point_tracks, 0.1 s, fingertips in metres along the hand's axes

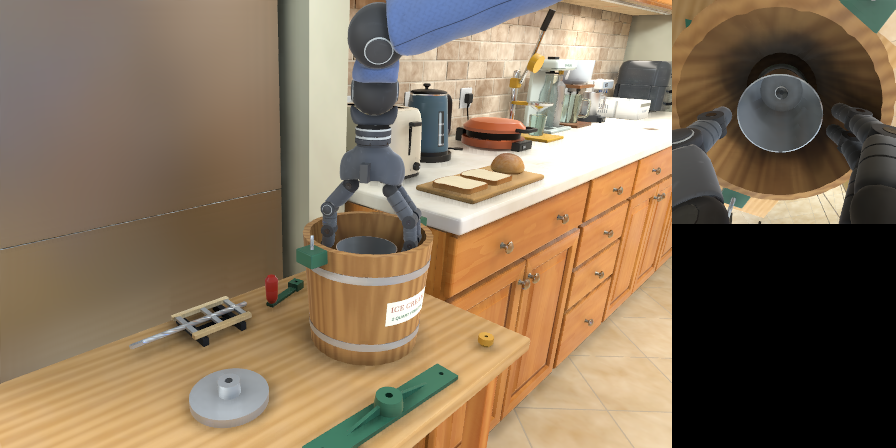R 59 34 870, -1 94 33, 94 12 -32, 126, tips 0 -79 176, 15 70 178, -15 70 178. Base. Camera 513, 2 -94 -34
0: (370.6, 176.6, 0.830)
1: (329.9, 236.7, 0.893)
2: (408.8, 247.7, 0.847)
3 thumb: (0.000, -0.079, 0.176)
4 index: (0.015, 0.070, 0.178)
5 middle: (-0.015, 0.070, 0.178)
base: (0.000, 0.000, 0.000)

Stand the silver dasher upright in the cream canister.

0: (371.3, 156.9, 0.819)
1: (331.0, 219.4, 0.881)
2: (409.1, 229.2, 0.836)
3 thumb: (0.000, -0.074, 0.176)
4 index: (0.015, 0.072, 0.178)
5 middle: (-0.015, 0.071, 0.178)
